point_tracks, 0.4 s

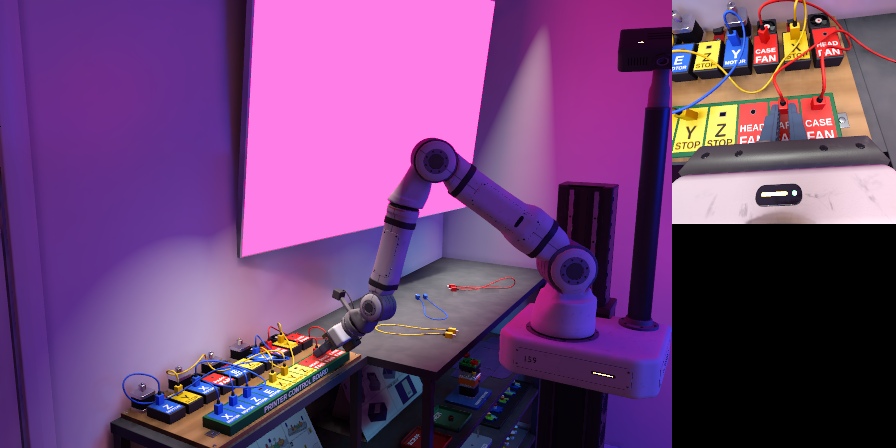R -40 329 1584, -63 59 50, 54 -14 83, 11. Base. Camera 654, 0 -98 -18
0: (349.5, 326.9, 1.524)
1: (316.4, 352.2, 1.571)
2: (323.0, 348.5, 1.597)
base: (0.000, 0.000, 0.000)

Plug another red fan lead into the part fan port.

0: (349.3, 326.3, 1.524)
1: (314.8, 352.8, 1.565)
2: (324.5, 347.3, 1.603)
